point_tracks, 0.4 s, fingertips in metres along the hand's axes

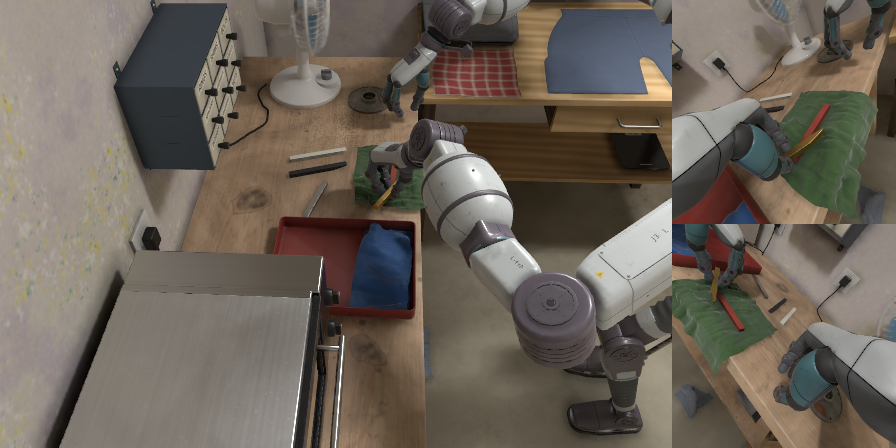R 190 -314 1603, 5 67 74, -94 28 -20, 24, tips 21 36 153, 30 80 155, 6 81 154. L 129 -86 1414, 2 66 76, 76 49 -44, 6, tips 21 -44 153, 30 -72 155, 5 -70 155. Base. Camera 1855, -4 -67 -74
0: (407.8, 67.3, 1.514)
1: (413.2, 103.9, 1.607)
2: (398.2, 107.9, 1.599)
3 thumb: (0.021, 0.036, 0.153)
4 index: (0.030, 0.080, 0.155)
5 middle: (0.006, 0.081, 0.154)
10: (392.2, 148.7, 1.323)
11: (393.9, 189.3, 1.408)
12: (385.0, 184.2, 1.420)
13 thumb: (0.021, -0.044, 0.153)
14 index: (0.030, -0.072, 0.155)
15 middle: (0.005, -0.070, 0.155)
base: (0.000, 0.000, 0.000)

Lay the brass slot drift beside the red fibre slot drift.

0: (407.8, 67.3, 1.514)
1: (413.4, 103.9, 1.607)
2: (398.2, 107.9, 1.599)
3 thumb: (0.021, 0.036, 0.154)
4 index: (0.030, 0.081, 0.155)
10: (400.2, 140.5, 1.341)
11: (398.3, 179.8, 1.429)
12: (390.7, 176.9, 1.435)
13 thumb: (0.024, -0.063, 0.148)
14 index: (0.029, -0.059, 0.150)
15 middle: (0.006, -0.063, 0.152)
